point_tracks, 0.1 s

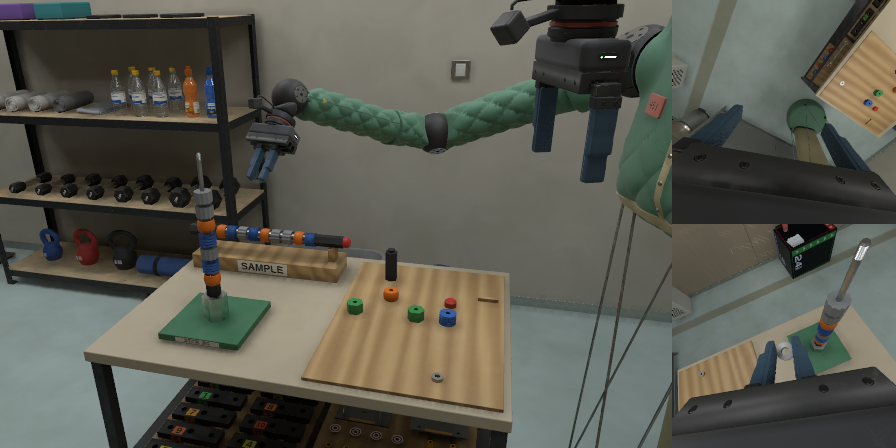R -173 -108 1237, -32 89 -31, -88 -16 45, 22. L 248 -75 604, 2 93 37, -7 -37 93, 110. Base. Camera 1503, -2 -93 -37
0: (275.9, 128.5, 1.275)
1: (264.4, 175.3, 1.228)
2: (249.1, 173.0, 1.246)
10: (579.9, 36.7, 0.559)
11: (539.6, 139.6, 0.664)
12: (594.7, 170.6, 0.544)
base: (0.000, 0.000, 0.000)

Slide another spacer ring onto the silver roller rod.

0: (260.3, 113.5, 1.280)
1: (244.5, 159.1, 1.237)
2: (233.4, 157.4, 1.253)
